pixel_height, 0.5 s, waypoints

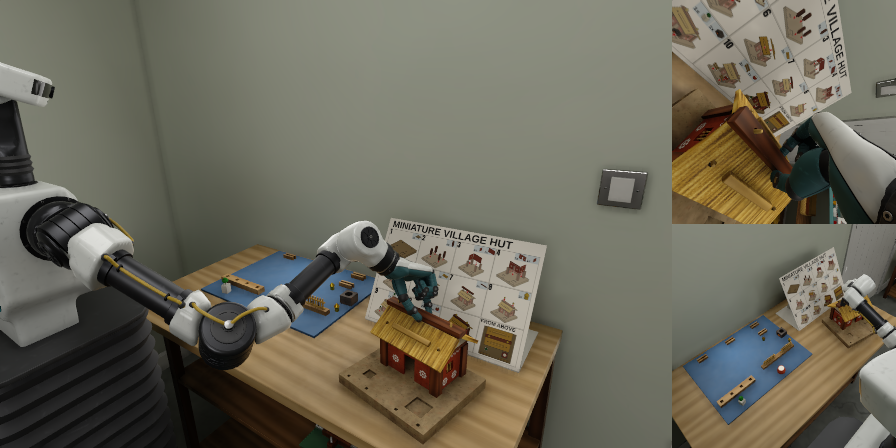R 168 496 802, 32 87 -37, 76 -1 65, 11, tips 14 28 124, 15 63 126, 7 44 67, -10 41 60, -22 41 55. Base. Camera 665, -2 33 94, 100 5 0

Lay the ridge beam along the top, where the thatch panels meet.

R422311169500500500515t500490500i500511499m500500502r500499502l500500502 B500500500
